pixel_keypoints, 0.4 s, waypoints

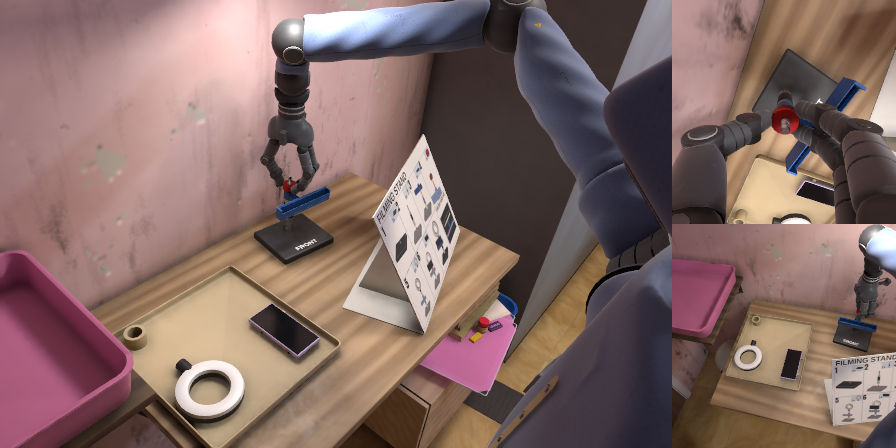R -115 -104 1300, -8 81 58, 94 26 -23, 24, tips 0 -24 176, 15 21 177, -15 22 178. Base. Camera 851, 8 -81 -58

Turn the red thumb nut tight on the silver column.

R455370501452431505456439496t500511496i500493497m500492497
